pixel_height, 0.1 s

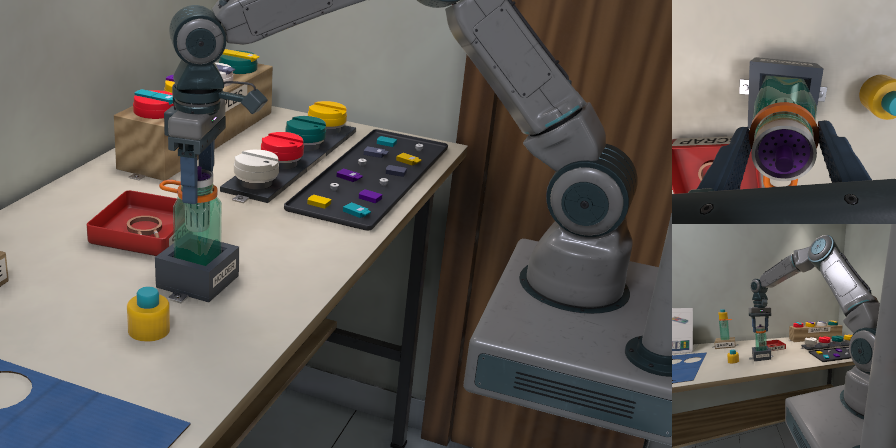R -168 586 1295, 0 100 -1, -22 -1 -98, 56. Base. Camera 746, 3 44 90, 100 -6 0

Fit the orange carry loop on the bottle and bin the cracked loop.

R197188156500500500497
